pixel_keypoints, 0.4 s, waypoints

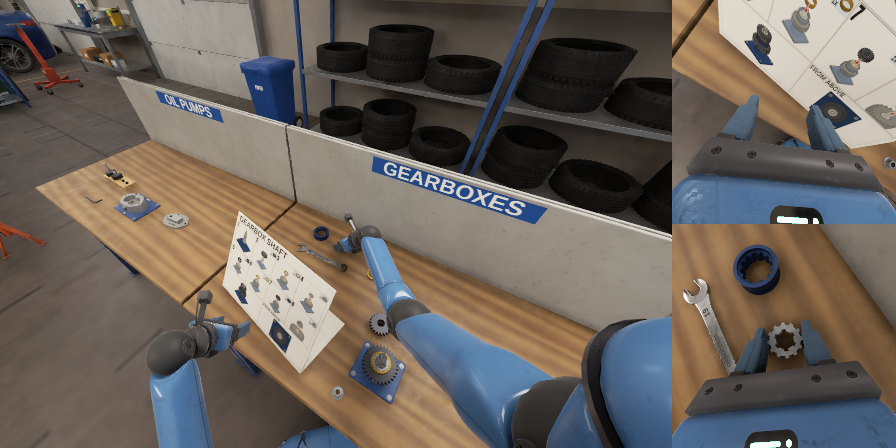R 23 83 1012, -39 20 90, 79 -44 43, 47. L -280 274 673, 10 17 98, 98 13 -13, 68. Base. Camera 799, 0 -70 -71

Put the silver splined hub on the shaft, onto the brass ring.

R518521496499533499510523494 L370666500 B500500500
